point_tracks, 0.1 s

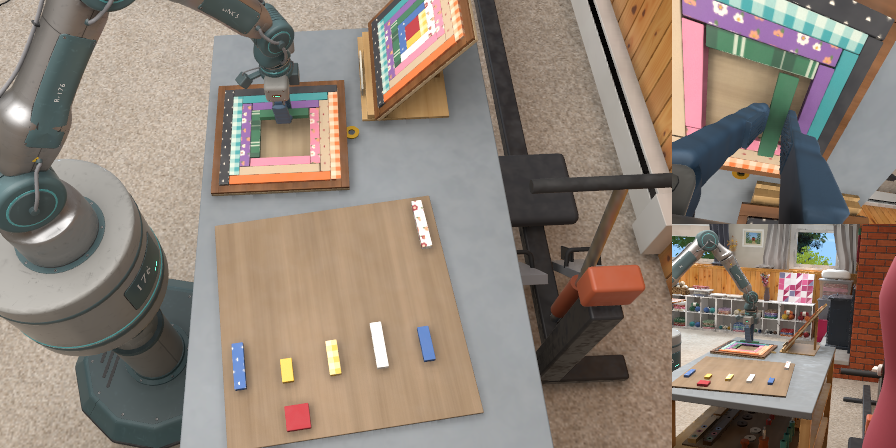R -117 -260 1415, 4 43 90, -3 -90 43, 20. Base. Camera 1163, -4 -48 -88
0: (276.2, 73.0, 1.307)
1: (282.9, 114.8, 1.406)
2: (283.0, 100.1, 1.424)
base: (0.000, 0.000, 0.000)

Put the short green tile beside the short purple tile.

0: (276.6, 74.1, 1.310)
1: (283.3, 114.1, 1.412)
2: (283.3, 102.2, 1.426)
